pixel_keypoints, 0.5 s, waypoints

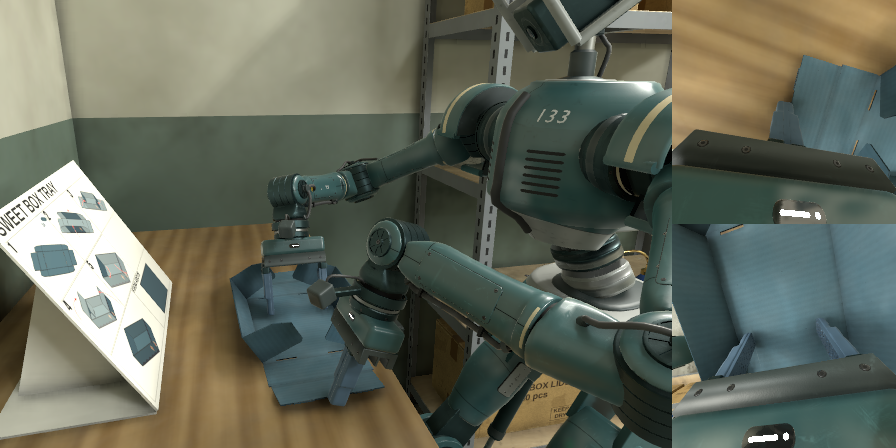R -70 147 886, 9 99 -9, -97 7 -24, 85. L 4 219 632, -35 92 16, -30 -27 91, 0. Base. Camera 410, 0 -96 -29

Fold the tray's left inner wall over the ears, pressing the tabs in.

R456530504488624504434633505 L528591518490687552492703555 B500500500
